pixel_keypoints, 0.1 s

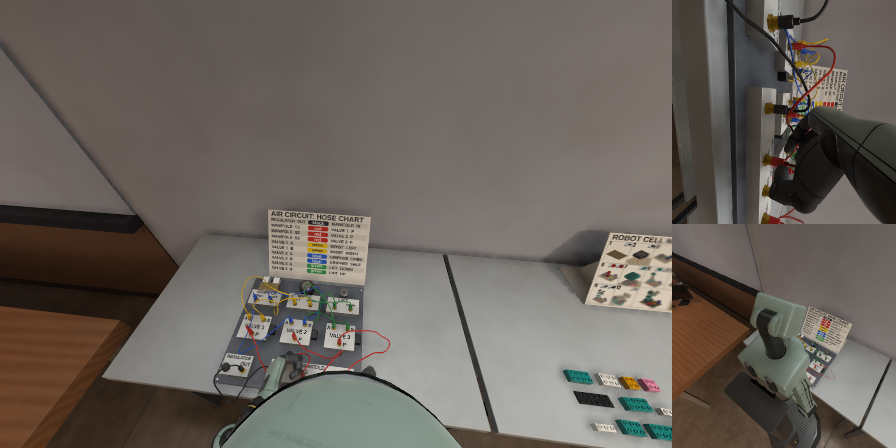R -96 456 713, 76 25 61, -30 -69 66, 12, tips 22 34 129, 23 79 130, 8 52 89, -13 48 80. Base. Head 3 44. Camera 889, 0 -72 -70

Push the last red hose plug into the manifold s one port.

R425715485463713490462701482t500500500i500499500m500500501r500500500 B500500500
